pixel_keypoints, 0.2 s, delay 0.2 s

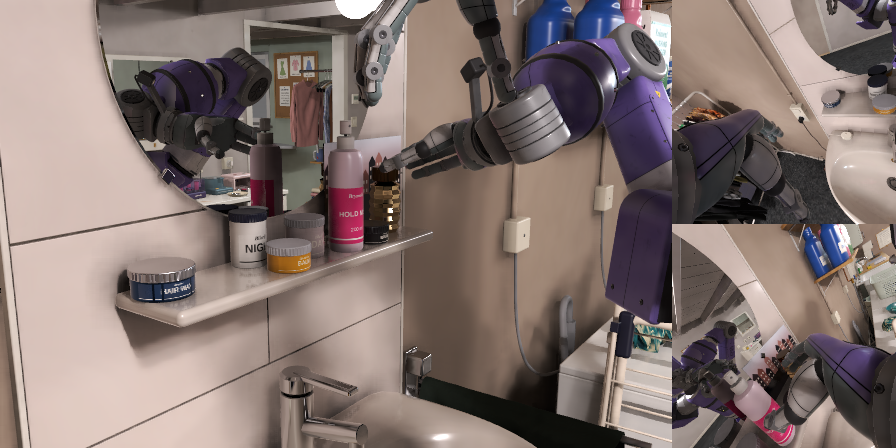R 89 -88 919, -83 30 47, 41 -22 88, 74, tips 15 2 124, 22 91 125, 4 91 125, -13 91 122. L 85 -112 557, 1 98 20, 99 -3 12, 96, tips 15 12 123, 21 -106 124, 4 -106 125, -13 -107 122. Camera 1436, -1 -98 -20

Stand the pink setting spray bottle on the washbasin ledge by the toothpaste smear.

R645360499551410495574400500t500499500i500500500m500500500r500500500 L604105501
